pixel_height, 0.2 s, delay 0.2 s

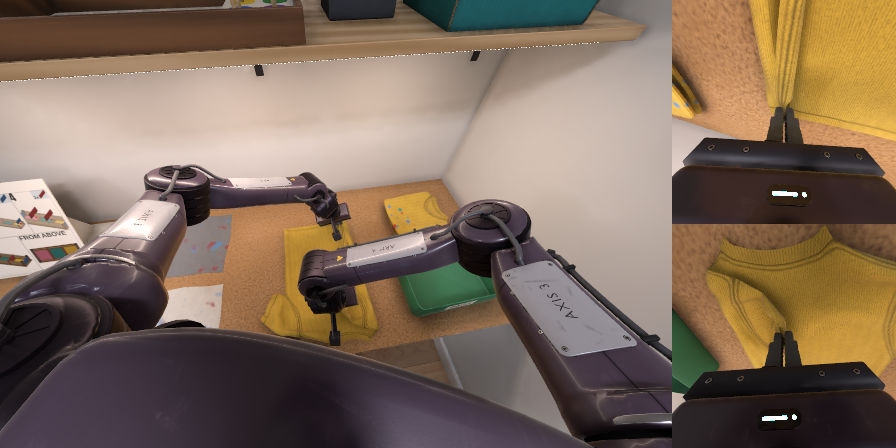R 14 674 203, 17 96 24, -97 20 -13, 3. L 11 681 502, 22 91 36, -96 27 -11, 3. Base. Camera 711, 0 81 59, 100 0 0

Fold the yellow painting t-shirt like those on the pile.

R339301036500500500515 L338221030500500502510 B500500500
